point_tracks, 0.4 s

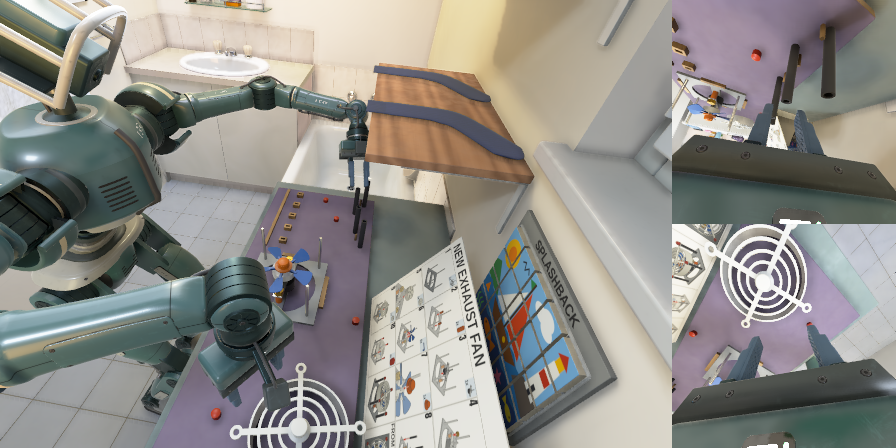R -118 228 474, -8 74 66, -69 44 -57, 63. L 69 -123 958, 3 100 0, 99 -3 14, 31. Base. Camera 675, 7 -74 -66
0: (246.6, 335.8, 0.394)
1: (277.4, 358.0, 0.498)
2: (230.4, 398.5, 0.450)
10: (357.2, 141.5, 0.958)
11: (366.5, 181.6, 0.962)
12: (349.8, 181.7, 0.955)
base: (0.000, 0.000, 0.000)

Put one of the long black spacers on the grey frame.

0: (246.8, 335.7, 0.395)
1: (277.5, 357.9, 0.498)
2: (230.6, 398.4, 0.451)
10: (356.2, 149.1, 0.975)
11: (360.4, 188.6, 0.977)
12: (354.0, 188.7, 0.974)
